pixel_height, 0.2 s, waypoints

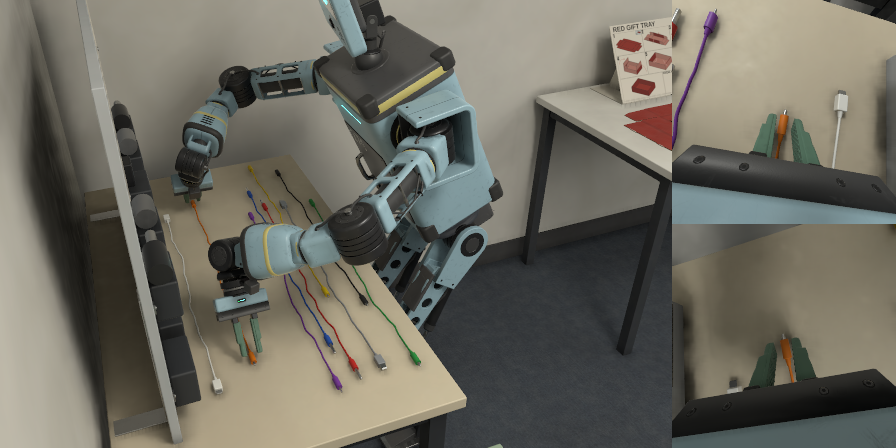R -455 975 1724, -20 82 53, 94 1 34, 22. L -209 977 1066, 20 82 -54, -94 0 -35, 22. Base. Camera 1007, -1 53 85, 100 3 0

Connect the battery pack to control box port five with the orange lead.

R192199021500500500500 L250352019500500500500
